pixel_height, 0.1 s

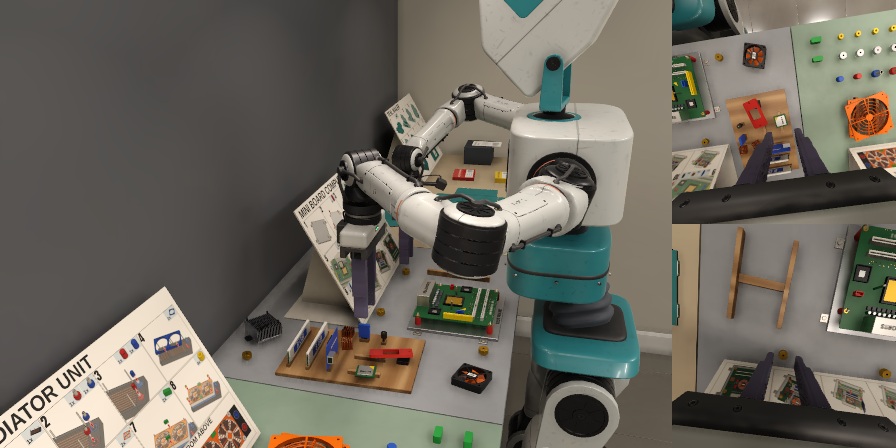R 159 667 1505, 0 100 -1, -31 -1 -95, 38. L 34 553 1034, 0 100 0, -31 0 -95, 40. Base. Camera 722, -1 36 93, 100 3 0

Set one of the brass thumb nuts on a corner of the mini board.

R405257046501500500500 L364304168
